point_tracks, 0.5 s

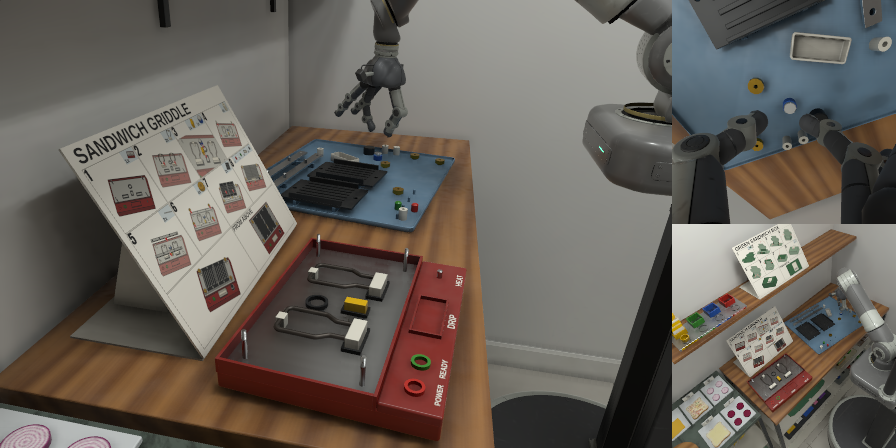R 114 -257 1358, -5 90 44, -69 -35 64, 35, tips 0 -30 176, 30 124 157, 0 28 178, -30 123 159. Base. Camera 1301, 3 -91 -42
0: (382.9, 77.5, 1.305)
1: (386.7, 126.8, 1.340)
2: (371.1, 122.1, 1.375)
3: (0.000, -0.030, 0.176)
4: (0.030, 0.124, 0.157)
5: (0.000, 0.028, 0.178)
6: (-0.030, 0.123, 0.159)
base: (0.000, 0.000, 0.000)

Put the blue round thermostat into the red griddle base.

0: (382.5, 88.4, 1.337)
1: (385.6, 136.4, 1.372)
2: (370.8, 131.2, 1.407)
3: (0.000, -0.030, 0.175)
6: (-0.030, 0.126, 0.156)
